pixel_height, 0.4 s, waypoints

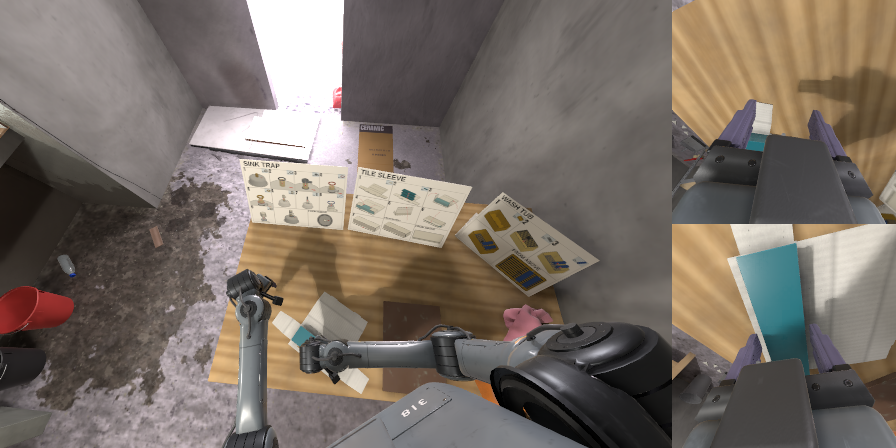R -66 946 -70, -1 100 0, 56 0 83, 70. L -252 863 109, 0 100 0, 55 0 84, 76. Base. Camera 989, 0 91 41, 100 0 0

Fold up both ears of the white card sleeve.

R324356067500500500509 L272312074500502500504 B500500500
